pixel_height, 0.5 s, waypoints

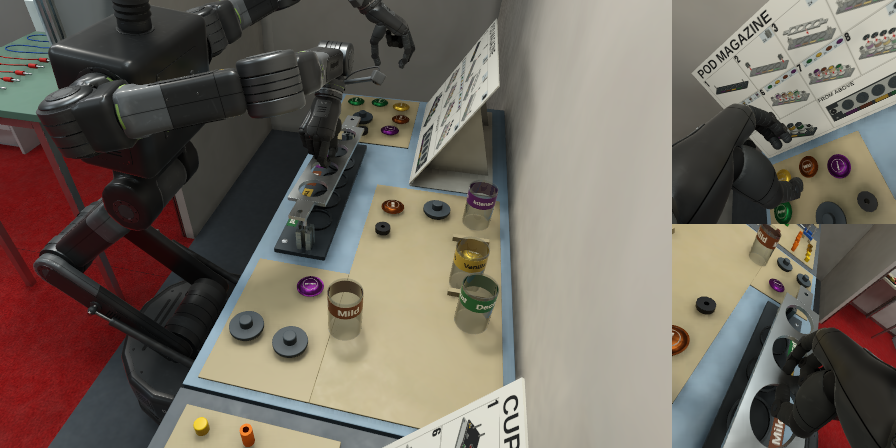R -17 580 888, 4 100 -5, -35 -3 -94, 3, tips 17 35 107, 19 62 108, 6 45 63, -10 43 56, -22 42 50. L 135 470 1186, 0 100 0, -100 0 7, 44, tips 15 -17 124, 24 -77 126, 6 -76 125, -10 -40 66, -22 -40 59. Base. Camera 660, 0 65 76, 100 0 0

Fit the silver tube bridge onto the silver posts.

R328162082503496500497t502522485i504478483m500500500r500500500l500500500 L389060190500500500499t500500500i499501500m500499500r500500500l500501499 B500500500
